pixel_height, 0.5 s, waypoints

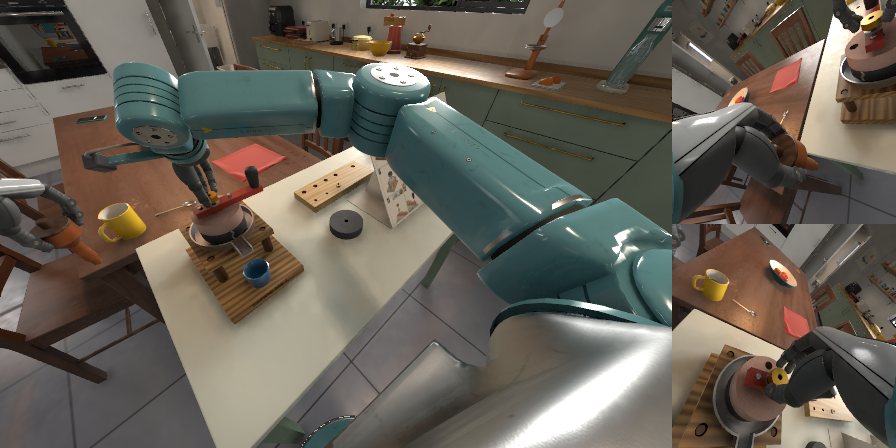R -265 286 367, 0 100 0, -38 0 93, 30, tips 18 24 124, 21 69 125, 4 70 124. L -502 299 276, 0 100 0, 2 0 -100, 46, tips 16 -14 124, 21 -74 125, 4 -75 125. Base. Camera 492, 0 71 70, 100 0 0

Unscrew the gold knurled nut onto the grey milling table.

R207193205501599500496t498502500i500497500m500499501 L059230194500500500485t501472494i499517496m500510497 B500500500
